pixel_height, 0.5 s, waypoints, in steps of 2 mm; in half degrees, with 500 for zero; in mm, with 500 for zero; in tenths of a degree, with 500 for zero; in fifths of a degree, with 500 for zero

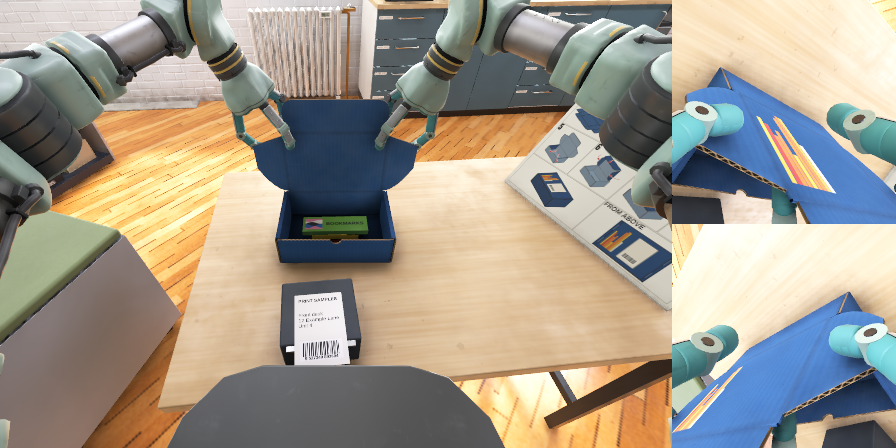R 113 305 561, -37 91 16, 30 28 -91, 65, tips 0 -41 147, 35 20 147, -35 20 146. L -116 305 560, 37 92 16, 30 -28 91, 60, tips 0 39 146, 32 -19 146, -33 -18 146. Base. Head 0 44. Camera 1281, 0 70 71, 100 0 0

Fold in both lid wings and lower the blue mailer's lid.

R394140487490536498470t500514497i483490495m515491496 L275141486490464502502t500500501i501499501m499499501 B500500500 E499500
